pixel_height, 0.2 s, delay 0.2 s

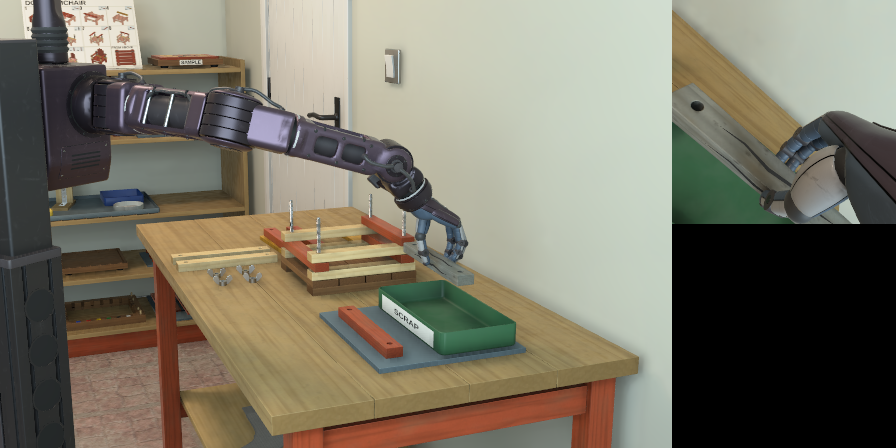R 171 409 1506, -1 100 2, 94 0 35, 25, tips 13 21 105, 18 59 105, 4 58 105, -10 58 102, -23 54 92. Base. Camera 544, 0 23 97, 100 1 0

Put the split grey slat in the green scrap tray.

R435281092500500500485t500515495i500491498m500494498r500498500l500501500 B500500500
